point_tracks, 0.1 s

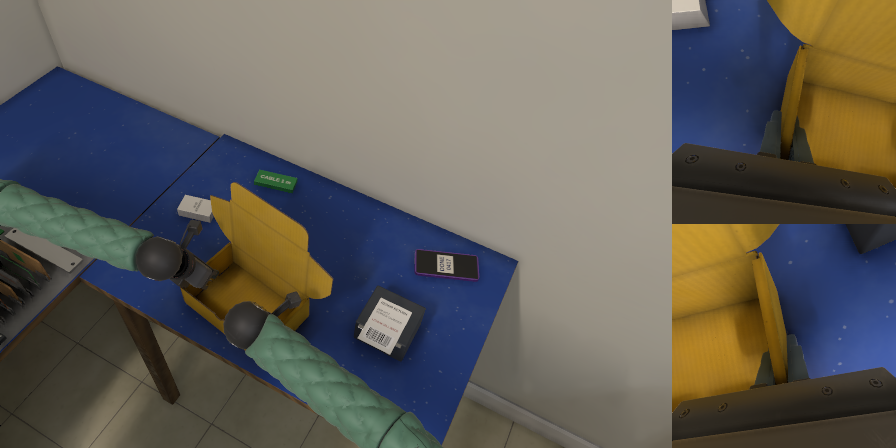R -111 241 1250, 26 25 93, 78 51 -36, 9. L -293 111 1324, 29 20 94, 79 51 -35, 8. Base. Camera 1154, 5 -62 -78
0: (264.3, 328.0, 1.138)
1: (279.9, 328.6, 1.255)
2: (289.8, 336.1, 1.245)
10: (182.0, 263.7, 1.212)
11: (214.1, 273.9, 1.319)
12: (205.5, 267.4, 1.329)
base: (0.000, 0.000, 0.000)

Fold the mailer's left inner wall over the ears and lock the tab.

0: (263.5, 332.2, 1.146)
1: (281.0, 330.5, 1.263)
2: (289.9, 337.2, 1.254)
10: (183.7, 268.3, 1.227)
11: (214.6, 277.8, 1.335)
12: (207.0, 272.1, 1.344)
